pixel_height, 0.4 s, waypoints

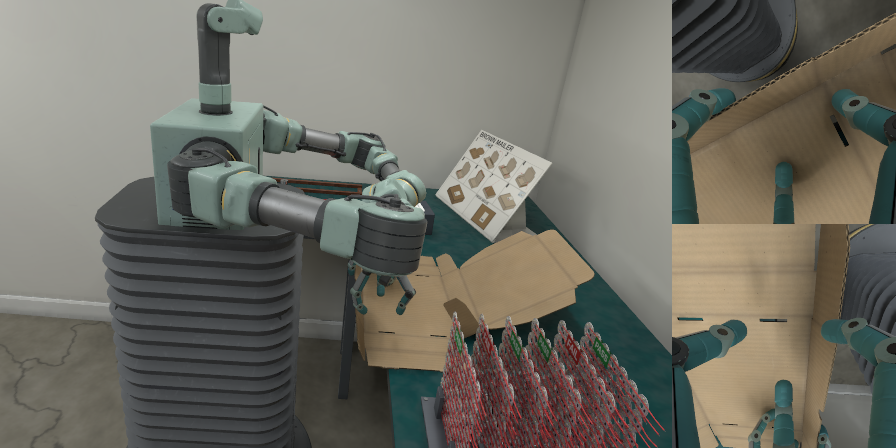R 137 578 902, 8 100 4, -84 5 54, 70, tips 0 -43 145, 38 22 145, -37 21 146. L 131 630 1134, -28 96 4, 3 -3 100, 90, tips 0 53 147, 47 -27 147, -45 -26 147. Base. Camera 661, 3 41 91, 100 -7 0

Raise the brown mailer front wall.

R371325043500500501499t500499500i500500500m500500500 L368272025501500501512i497502499m480488498 B500500500
